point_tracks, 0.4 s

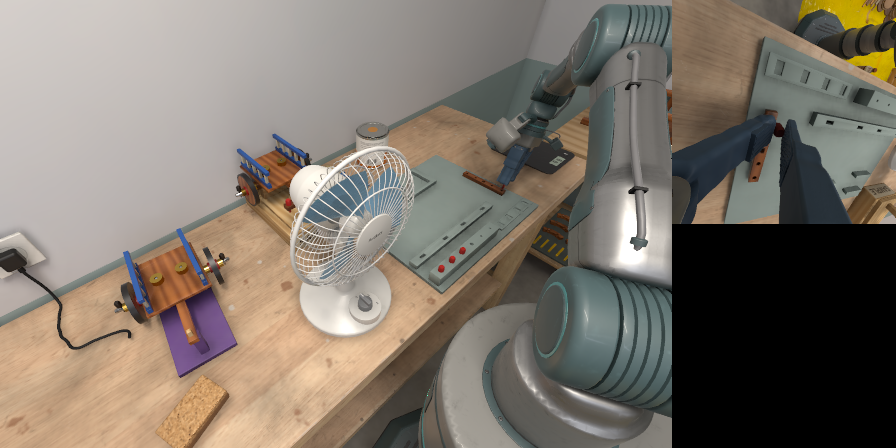R 480 -127 945, -22 84 50, -73 20 -65, 12. Base. Camera 658, -4 -71 -70
0: (525.1, 137.7, 0.884)
1: (505.9, 177.7, 0.955)
2: (501.3, 179.0, 0.934)
base: (0.000, 0.000, 0.000)

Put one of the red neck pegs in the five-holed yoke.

0: (524.7, 138.6, 0.887)
1: (505.3, 178.5, 0.957)
2: (501.0, 179.6, 0.937)
